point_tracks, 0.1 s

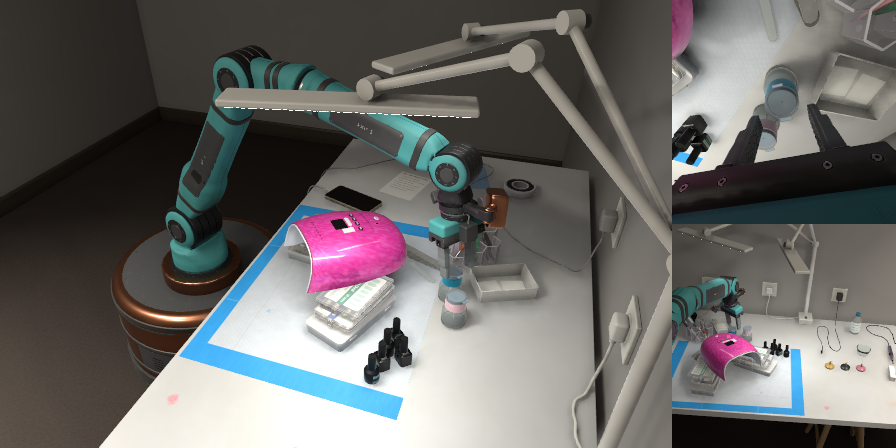R 257 91 1129, 11 90 42, 86 -30 42, 57. Camera 1551, -2 -83 -55
0: (455.6, 214.4, 1.079)
1: (442.3, 271.9, 1.113)
2: (469.9, 259.8, 1.146)

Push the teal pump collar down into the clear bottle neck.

0: (452.7, 220.5, 1.094)
1: (439.6, 277.0, 1.128)
2: (466.9, 264.9, 1.160)
